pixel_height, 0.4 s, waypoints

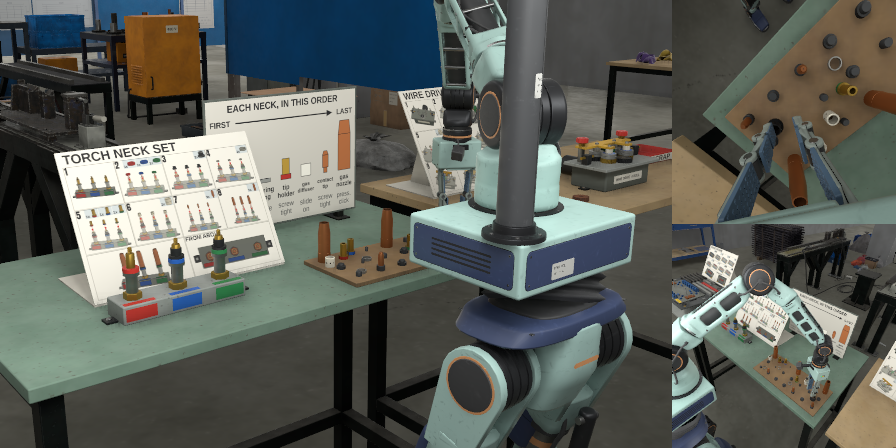R 263 520 1849, 0 100 -1, -99 -1 -17, 30. Base. Camera 586, 0 28 96, 100 0 0

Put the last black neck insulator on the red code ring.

R459220058501500500500 B500500500
